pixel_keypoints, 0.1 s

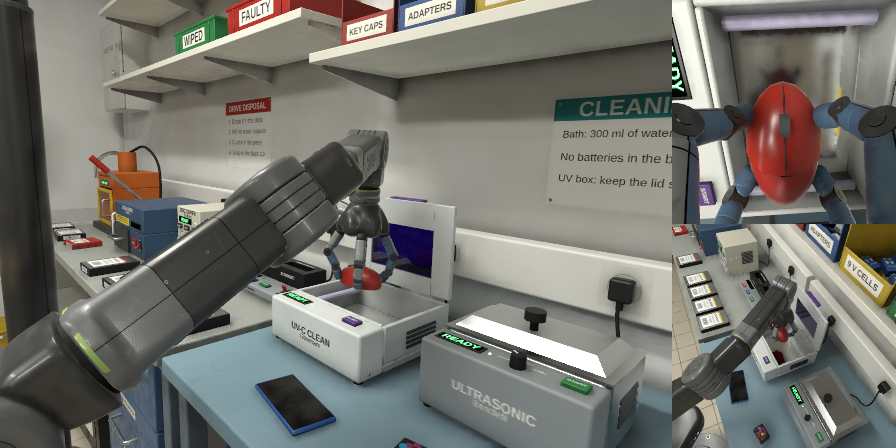R 48 103 880, -4 97 24, 99 7 -10, 69, tips 0 -42 146, 41 0 146, 2 42 146, -42 -1 146. Camera 385, 2 -99 -17

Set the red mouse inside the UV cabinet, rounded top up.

R535520516513602513549606518t500513497i483493495m493481495r518507495
